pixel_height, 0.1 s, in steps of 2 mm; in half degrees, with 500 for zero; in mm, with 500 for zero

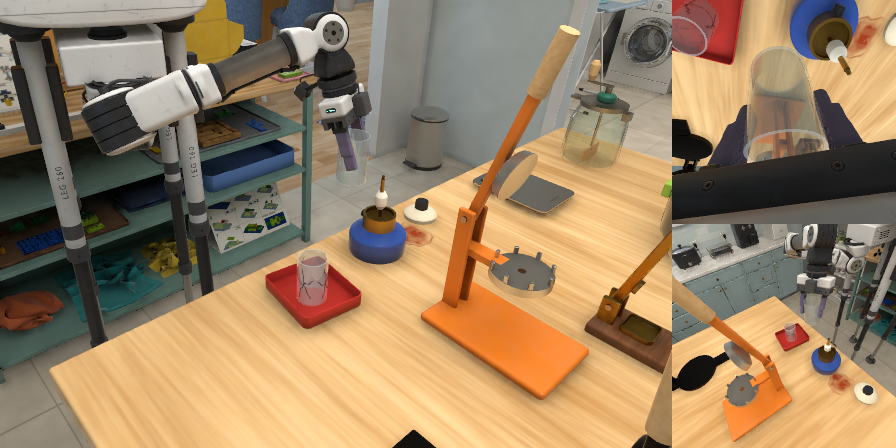R 56 416 911, 30 95 -11, 36 -1 93, 58. Camera 1565, 2 53 85, 100 -4 0

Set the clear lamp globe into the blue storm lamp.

R375149573499491499497
